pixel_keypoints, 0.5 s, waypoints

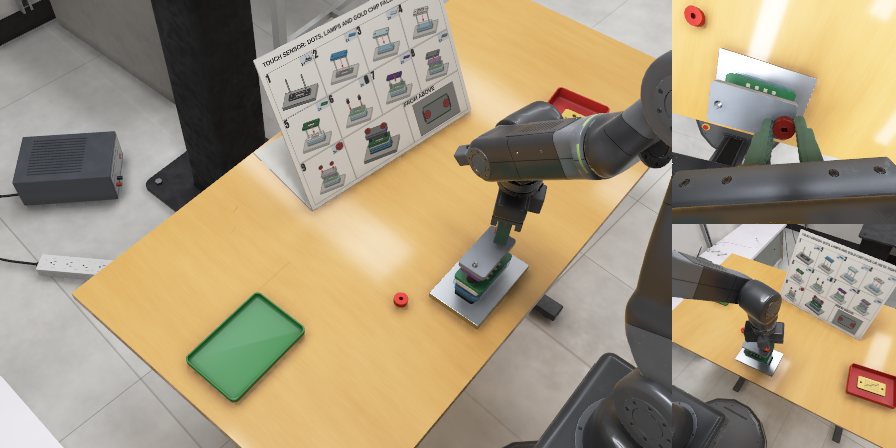R 274 10 1202, 0 60 80, 32 -76 57, 24. Base. Camera 1863, 0 -60 -80

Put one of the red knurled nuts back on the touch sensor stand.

R679437500658527498671489502 B500500500
